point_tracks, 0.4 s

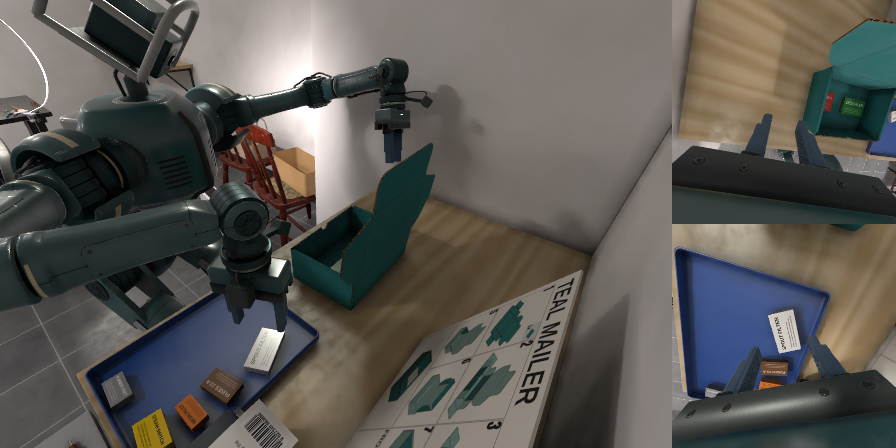R -125 156 519, -1 83 56, 98 12 -17, 65. L 152 -176 839, 6 96 26, -61 24 -76, 34. Base. Camera 512, 1 -83 -56
0: (248.1, 262.8, 0.452)
1: (234.8, 313.5, 0.526)
2: (283.3, 322.5, 0.512)
10: (392.0, 109.0, 0.808)
11: (387.6, 157.7, 0.819)
12: (397.0, 156.0, 0.859)
base: (0.000, 0.000, 0.000)

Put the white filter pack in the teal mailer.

0: (249.1, 272.1, 0.461)
1: (236.0, 320.6, 0.536)
2: (283.6, 329.6, 0.522)
10: (392.1, 109.1, 0.808)
11: (387.6, 157.8, 0.819)
12: (397.1, 156.1, 0.860)
